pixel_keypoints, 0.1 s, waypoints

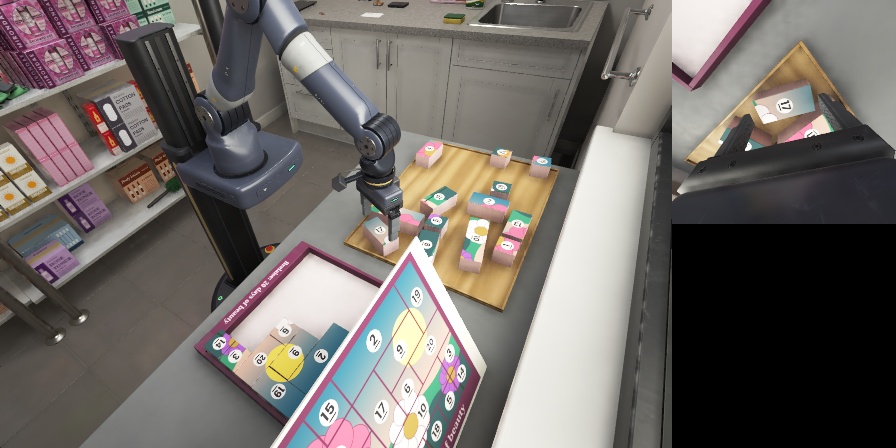R 101 -4 825, 10 71 69, -49 -57 66, 95. Base. Camera 653, -10 -71 -69

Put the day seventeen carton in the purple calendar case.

R541440509557523509529480508 B500500500
